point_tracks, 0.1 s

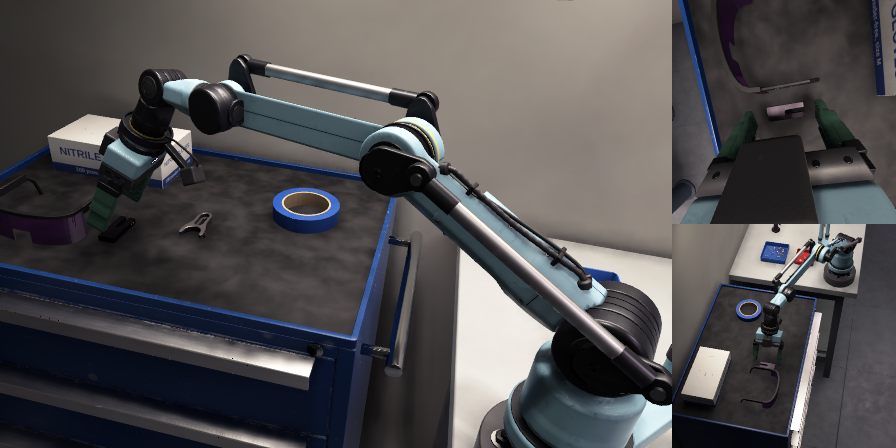R -328 -28 822, -50 69 52, 21 -49 85, 84. Camera 1432, 8 -85 -51
0: (140.5, 142.6, 0.760)
1: (95.4, 221.2, 0.778)
2: (133.5, 189.1, 0.866)

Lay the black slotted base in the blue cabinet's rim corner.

0: (139.2, 155.2, 0.770)
1: (94.7, 232.5, 0.789)
2: (132.4, 199.7, 0.877)
